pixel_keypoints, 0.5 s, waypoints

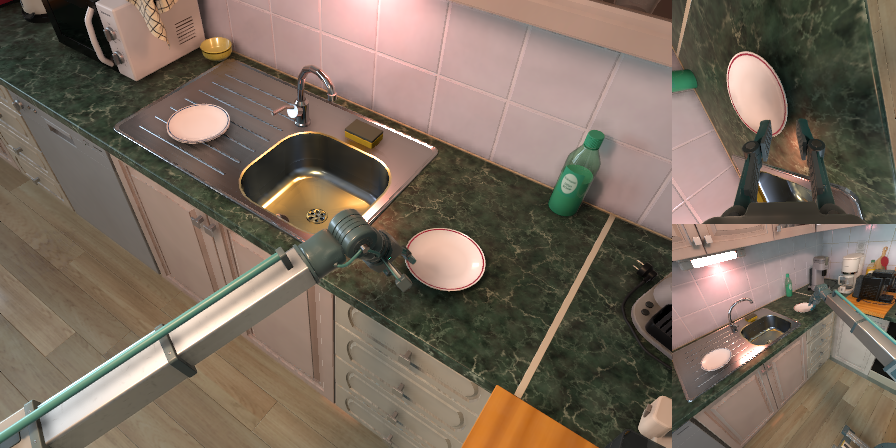R 145 90 1113, 50 32 80, -69 70 16, 32. Base. Camera 959, 0 -67 -74

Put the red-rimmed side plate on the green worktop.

R530513440576511441536568450 B500500500
